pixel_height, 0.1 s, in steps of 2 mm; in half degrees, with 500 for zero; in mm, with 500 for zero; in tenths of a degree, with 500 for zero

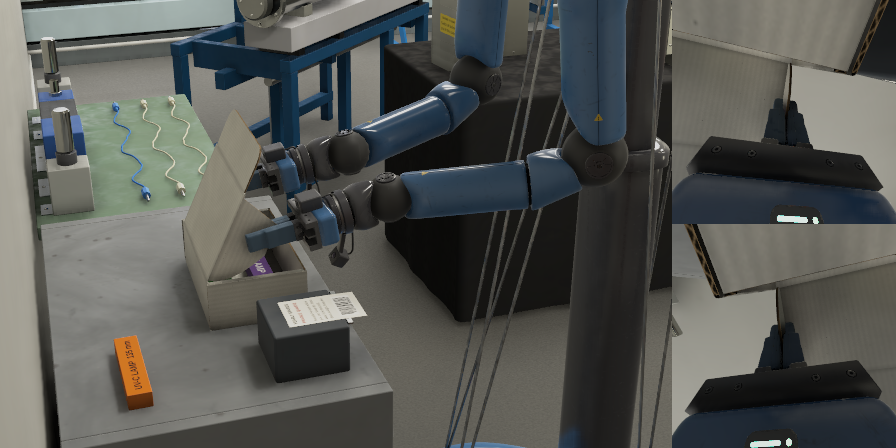R -204 663 1648, -96 16 -25, 25 -2 -97, 7. L -138 662 1427, -93 16 -32, 33 2 -94, 6. Base. Camera 1701, -1 41 91, 100 2 0

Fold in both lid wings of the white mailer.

R226188516497501510499 L255241516498499509498 B500500500
